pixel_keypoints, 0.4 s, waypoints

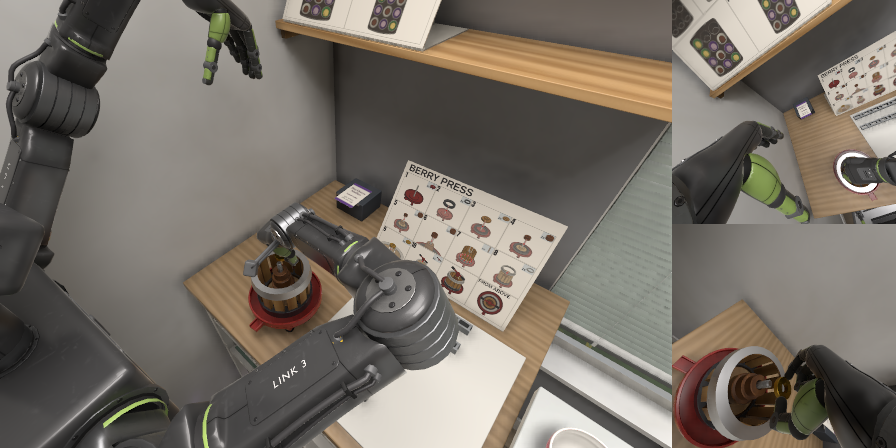R -126 75 789, 19 56 80, -74 -46 50, 16, tips 17 25 107, 17 67 108, 6 44 67, -10 42 60, -21 40 54. L -183 -268 594, -8 85 53, -50 42 -76, 96, tips 15 12 123, 21 -106 124, 4 -106 125, -13 -107 122, -28 -104 102. Base. Camera 1651, -2 -72 -69

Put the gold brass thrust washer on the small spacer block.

R425510508447554510439546505t500501499i501496498m500500499r500500499l500500500 L392156502372281502420272501 B500500500
